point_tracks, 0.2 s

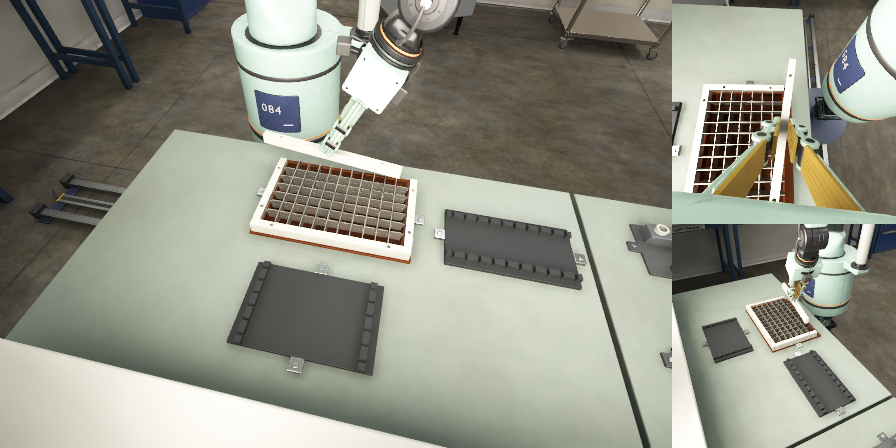R -10 -179 738, -43 43 79, 34 -74 59, 15. Camera 581, 3 -61 -79
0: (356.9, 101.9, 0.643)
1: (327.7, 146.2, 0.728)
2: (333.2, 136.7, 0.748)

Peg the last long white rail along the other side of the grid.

0: (374.2, 103.2, 0.655)
1: (344.9, 146.0, 0.742)
2: (346.9, 140.1, 0.754)
